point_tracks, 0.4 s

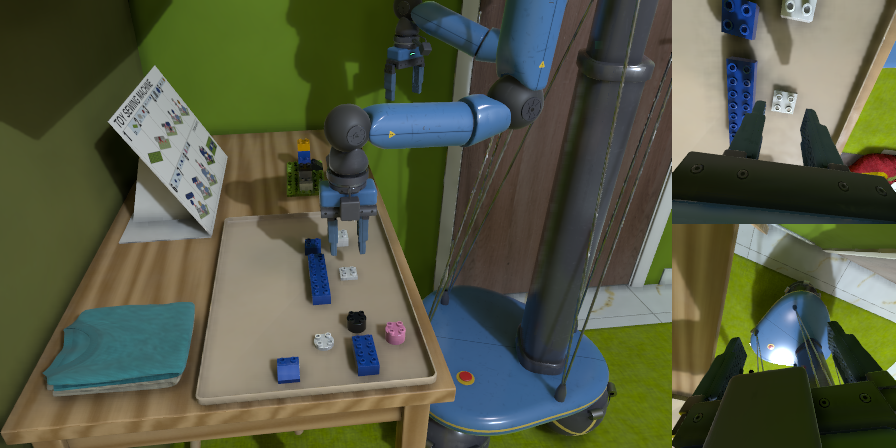R 189 -370 1426, 2 86 51, 78 -33 53, 94. L 21 39 923, 1 86 52, 100 -5 6, 41. Base. Camera 574, -2 -86 -51
0: (404.7, 46.4, 1.365)
1: (387.7, 94.8, 1.396)
2: (416.8, 87.1, 1.456)
10: (346.6, 185.2, 0.862)
11: (363.2, 243.6, 0.925)
12: (329.9, 245.4, 0.921)
base: (0.000, 0.000, 0.000)

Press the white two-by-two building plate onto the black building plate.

0: (404.7, 46.4, 1.365)
1: (387.6, 94.9, 1.396)
2: (416.7, 87.1, 1.456)
10: (346.8, 189.4, 0.861)
11: (363.6, 247.7, 0.924)
12: (330.2, 249.6, 0.920)
